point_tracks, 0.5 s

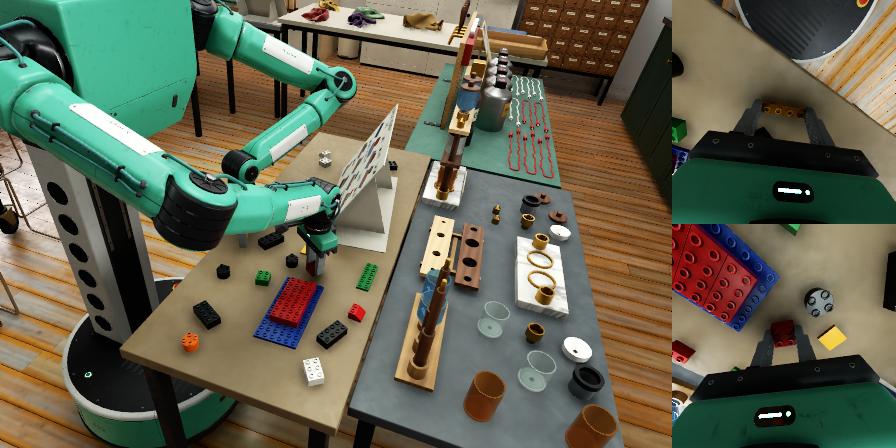R -54 104 1095, -9 80 59, -55 -53 64, 30. L -249 29 1182, -8 80 59, -7 -60 80, 63. Base. Camera 1475, 8 -80 -59
0: (316.6, 226.3, 1.024)
1: (319.0, 270.3, 1.079)
2: (308.6, 258.4, 1.112)
10: (241.4, 196.6, 1.111)
11: (244.8, 224.4, 1.215)
12: (241.9, 243.3, 1.149)
base: (0.000, 0.000, 0.000)

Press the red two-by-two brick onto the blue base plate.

0: (310.6, 220.5, 0.962)
1: (310.8, 263.5, 1.027)
2: (305.1, 259.1, 1.038)
10: (241.3, 196.8, 1.111)
11: (244.7, 225.7, 1.211)
12: (242.1, 242.3, 1.153)
